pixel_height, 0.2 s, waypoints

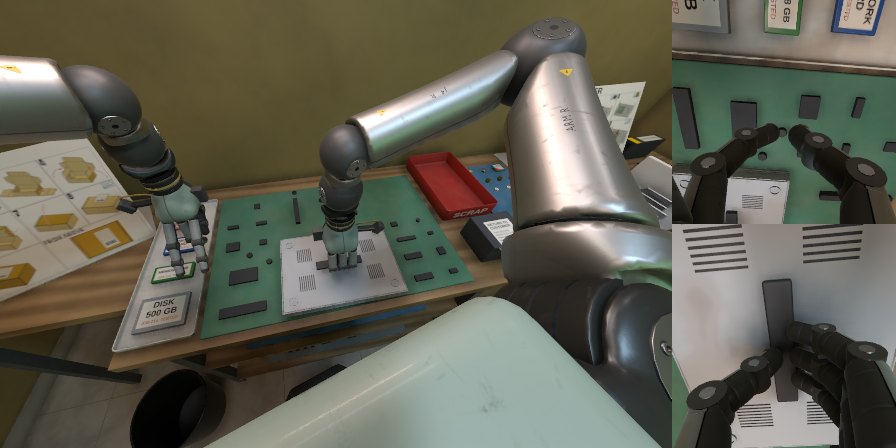R 8 492 298, 0 100 1, 19 1 -98, 4, tips 0 -10 145, 23 12 147, 0 12 147, -23 12 146. L -309 415 317, 0 100 0, -21 0 98, 7, tips 0 13 145, 23 -103 129, 0 -11 147, -23 -103 129. Base. Head -25 50. Camera 549, 0 77 64, 100 0 0

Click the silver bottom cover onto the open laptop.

R338259049500500500496t500511495i500495498m500494498r500495498 L202233134500500500501t500500500i500500500m500500500r500500500 B500500500 E501500
